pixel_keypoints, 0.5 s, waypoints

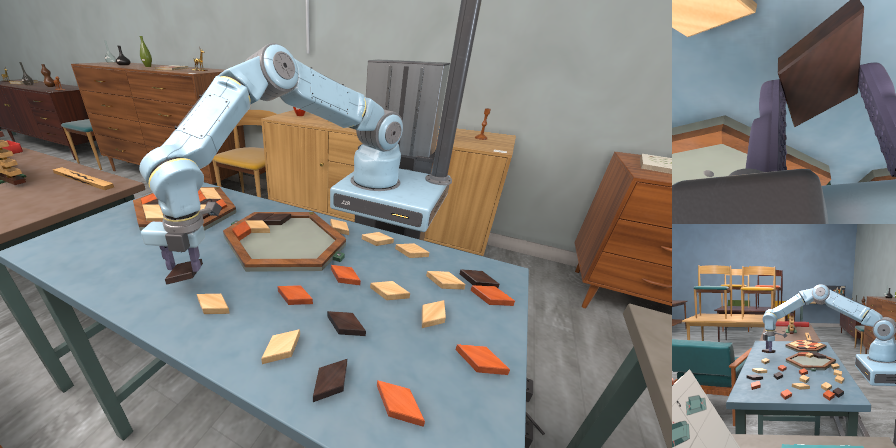R -290 82 669, -3 87 48, -100 -5 4, 41. Base. Camera 469, 2 -87 -49

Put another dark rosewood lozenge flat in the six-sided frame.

R406438684420510663402505678
